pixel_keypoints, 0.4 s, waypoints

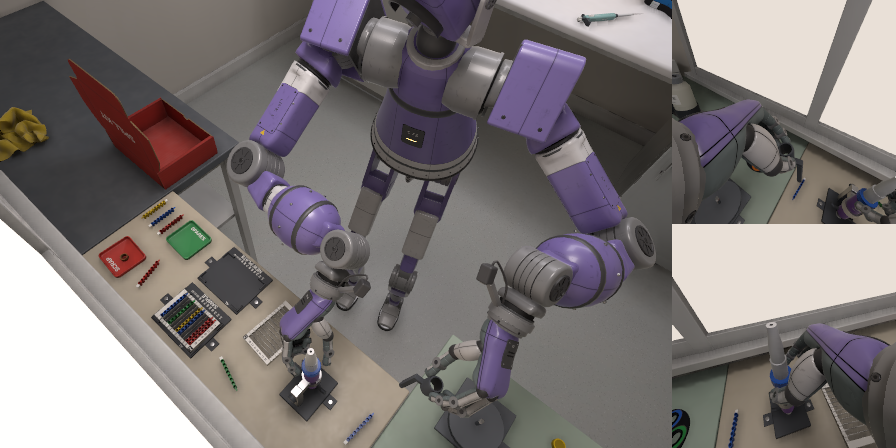R -46 257 758, 17 93 33, -95 24 -21, 26, tips 15 18 125, 15 75 125, 6 44 75, -10 40 66. L 154 245 635, -68 46 57, -10 -83 55, 20, tips 15 -29 125, 21 -64 125, 4 -65 125, -12 -60 122. Base. Camera 1737, 4 -55 -83

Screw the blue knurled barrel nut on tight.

R443638483482695503466719493t500500500i500500500m500500499r500500500 L670706500597723494600749507t501490498i500508498m500503499r500500500 B500500500
